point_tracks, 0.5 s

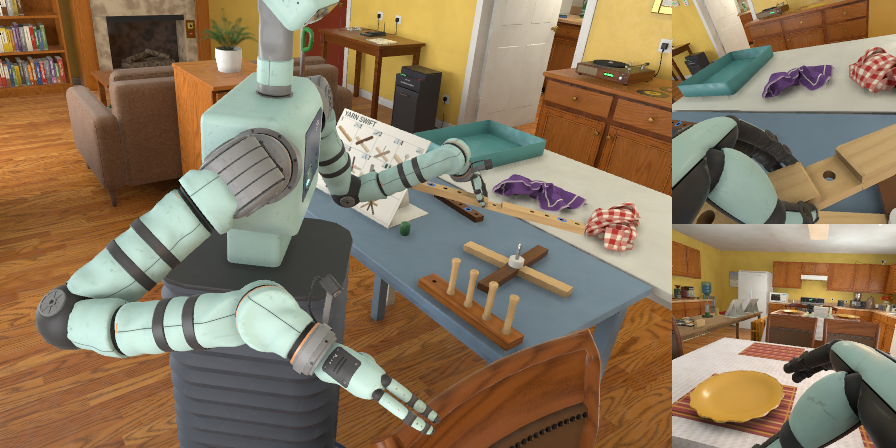R 86 216 662, 70 55 45, 43 18 -89, 81, tips 13 -10 103, 18 89 104, 3 90 105. L 404 -67 1492, 43 85 30, -26 44 -86, 30, tips 13 -15 104, 20 -58 105, 5 -57 105. Base. Camera 1606, 5 -88 -47
0: (336.7, 356.0, 0.608)
1: (384.3, 381.5, 0.707)
2: (429.4, 419.7, 0.618)
3: (0.013, -0.010, 0.103)
4: (0.018, 0.089, 0.104)
5: (0.003, 0.090, 0.105)
10: (466.0, 160.1, 1.455)
11: (481.4, 202.2, 1.470)
12: (482.0, 194.9, 1.513)
13: (0.013, -0.015, 0.104)
14: (0.020, -0.058, 0.105)
15: (0.005, -0.057, 0.105)
base: (0.000, 0.000, 0.000)

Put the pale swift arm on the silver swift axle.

0: (337.2, 356.9, 0.608)
1: (384.8, 382.2, 0.706)
2: (430.0, 420.5, 0.617)
10: (494.8, 188.1, 1.421)
11: (511.5, 226.9, 1.456)
12: (507.9, 220.8, 1.487)
13: (0.017, -0.051, 0.091)
14: (0.018, -0.041, 0.100)
15: (0.004, -0.041, 0.097)
